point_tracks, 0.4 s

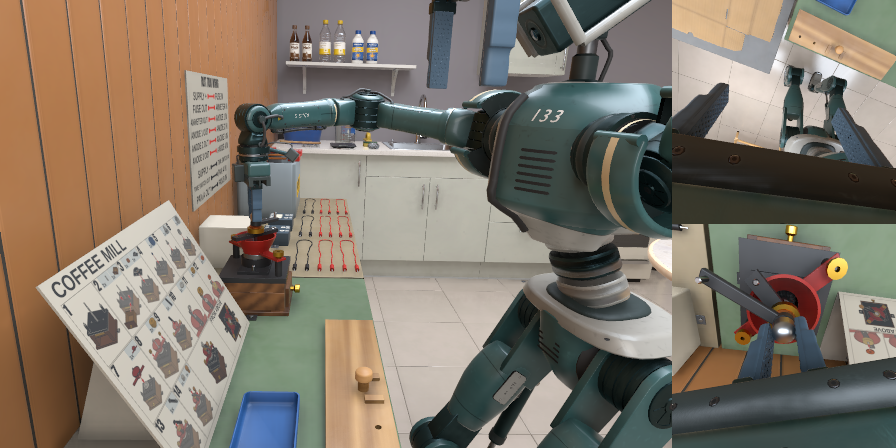R -180 -21 1019, -2 96 27, 37 26 -89, 24. L 118 -140 428, -3 96 26, -17 -27 95, 110. Base. Camera 1224, 3 -96 -26
0: (252.8, 159.5, 0.987)
1: (252.1, 211.1, 1.038)
2: (256.3, 215.8, 0.999)
10: (475.1, -72.4, 0.396)
11: (434.9, 76.1, 0.489)
12: (496.0, 69.7, 0.366)
base: (0.000, 0.000, 0.000)

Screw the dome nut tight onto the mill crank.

0: (253.3, 159.5, 0.987)
1: (254.3, 212.5, 1.028)
2: (254.5, 214.6, 1.008)
10: (475.2, -72.4, 0.396)
11: (435.0, 76.1, 0.489)
12: (496.1, 69.8, 0.366)
